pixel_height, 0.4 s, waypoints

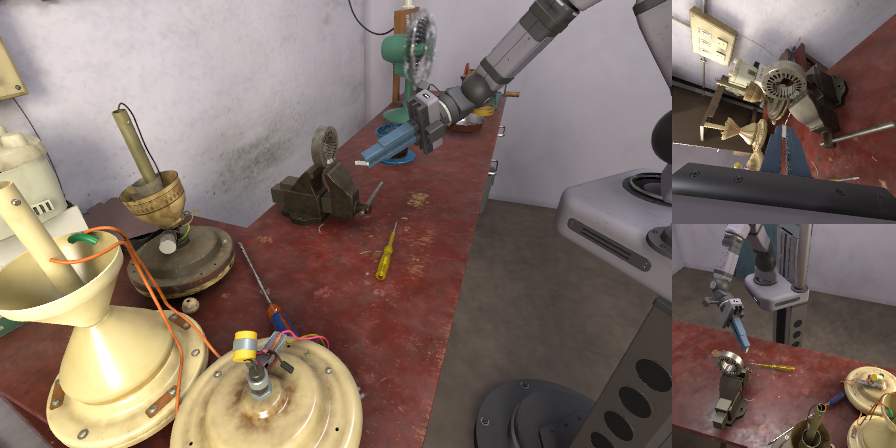R 54 299 711, -87 38 -31, 26 89 38, 8. Camera 468, -3 54 84, 100 6 0

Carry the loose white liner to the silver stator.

R353152164482511499499
